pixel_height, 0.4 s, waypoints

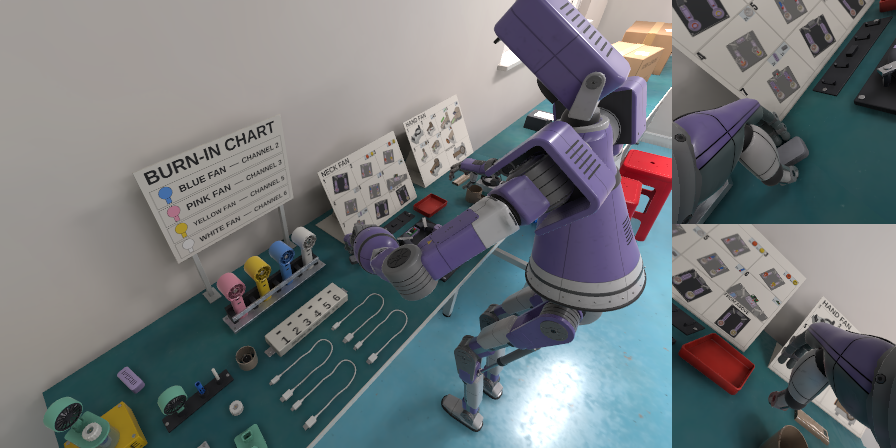R 454 789 1154, -22 92 32, -70 -38 61, 45, tips 15 16 124, 24 77 126, 6 77 126, -10 40 66. L 38 885 850, 0 100 0, 32 0 -95, 42, tips 15 -19 124, 24 -75 125, 6 -75 125, -10 -40 66. Base. Camera 899, -3 65 76, 100 5 0

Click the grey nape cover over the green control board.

R458181110500500500501t500500500i500500500m500500500r500500500 L357256015500500500491t500496500i500505500m500505500r500500500
